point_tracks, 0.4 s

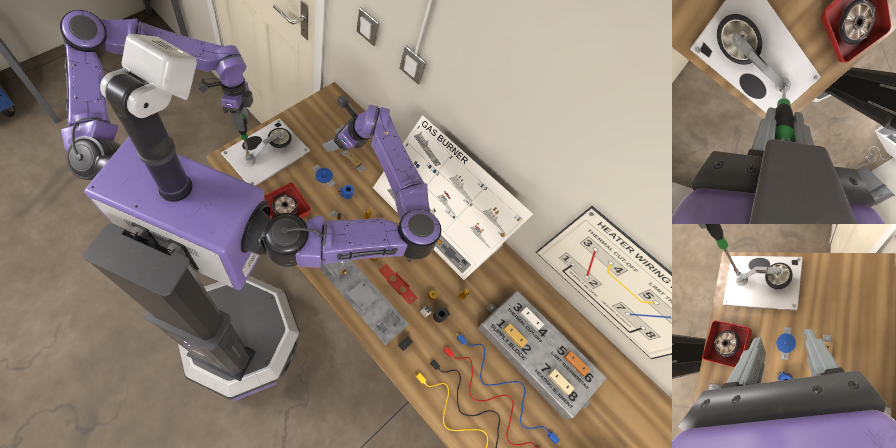R -5 -252 1304, -52 6 85, 57 -72 40, 56. L -291 -310 1337, -1 59 81, -21 79 -58, 25. Base. Camera 1250, 7 -45 -89
0: (355.8, 129.1, 1.202)
1: (326.1, 147.1, 1.289)
2: (340.5, 131.0, 1.319)
10: (233.6, 89.5, 1.240)
11: (238.0, 127.0, 1.324)
12: (242.9, 117.4, 1.350)
base: (0.000, 0.000, 0.000)

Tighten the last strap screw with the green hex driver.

0: (355.8, 129.2, 1.202)
1: (326.0, 147.2, 1.289)
2: (340.5, 131.1, 1.319)
10: (233.9, 90.4, 1.240)
11: (239.1, 126.3, 1.328)
12: (242.2, 120.1, 1.345)
